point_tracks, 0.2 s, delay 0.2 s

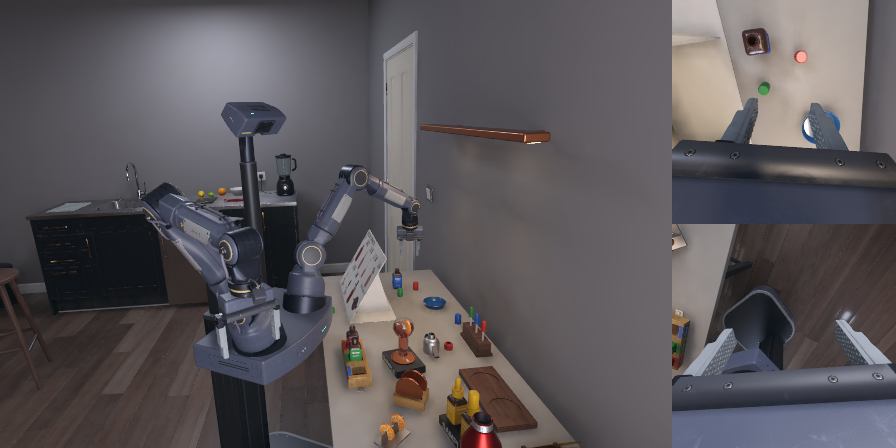R -187 260 905, 4 96 26, -81 18 -55, 110. L 325 126 1816, 6 92 39, 99 0 -15, 56. Base. Camera 808, -4 -96 -26
0: (244.8, 290.7, 0.874)
1: (276.4, 331.2, 0.941)
2: (221.6, 351.4, 0.869)
10: (408.8, 226.6, 1.769)
11: (417.3, 251.6, 1.810)
12: (399.7, 251.4, 1.821)
base: (0.000, 0.000, 0.000)

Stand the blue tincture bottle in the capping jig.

0: (244.9, 290.6, 0.874)
1: (276.4, 331.0, 0.942)
2: (221.7, 351.2, 0.870)
10: (398.8, 232.8, 1.857)
11: (406.9, 257.1, 1.893)
12: (390.3, 257.8, 1.892)
